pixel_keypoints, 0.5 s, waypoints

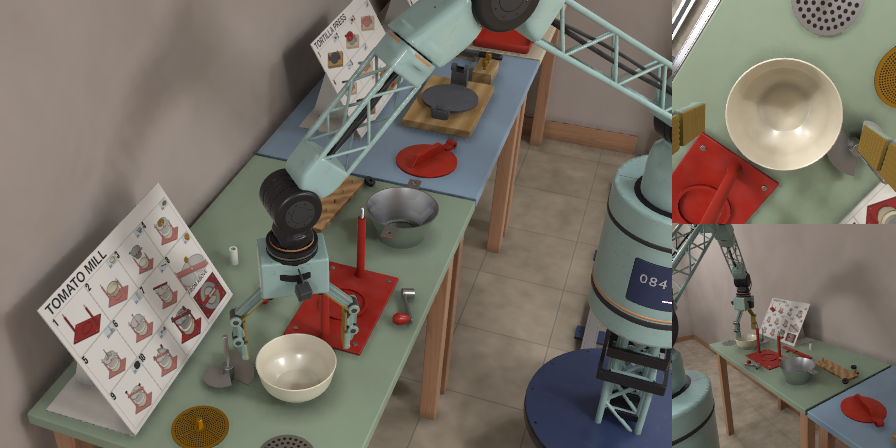R -76 235 1665, 0 81 59, -99 9 -12, 176. Base. Camera 1270, 0 -81 -59

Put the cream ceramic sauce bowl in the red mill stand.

R458641517510701516408718516 B500500500
